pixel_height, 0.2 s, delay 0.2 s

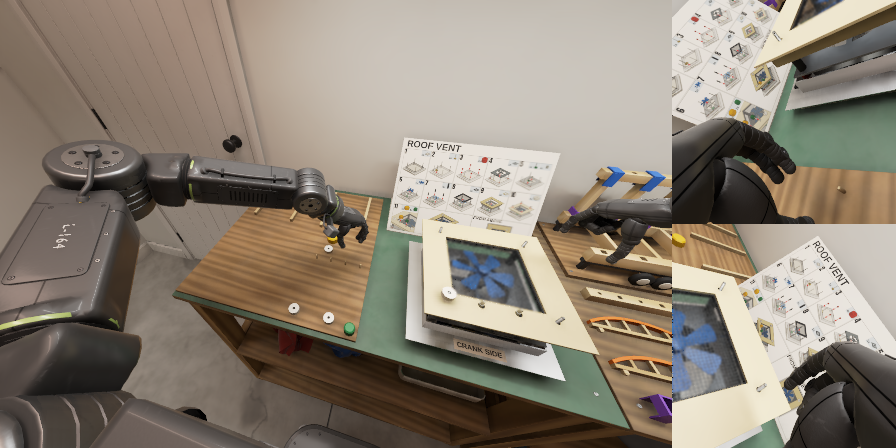R 477 314 288, 0 100 0, -34 0 94, 46, tips 13 -1 105, 13 79 105, 5 36 62, -8 34 55, -18 33 50. L 39 423 393, 0 100 -1, -88 -1 -47, 36, tips 13 -15 104, 20 -63 105, 5 -64 105, -8 -34 55, -18 -33 48. Base. Camera 542, 0 68 73, 100 0 0

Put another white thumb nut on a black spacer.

R587241228500500500499t500501500i500499500m500500500r500500500l500500500 L327235078501512499499t500499500i500500500m500501500r500500500l501500501 B500500500
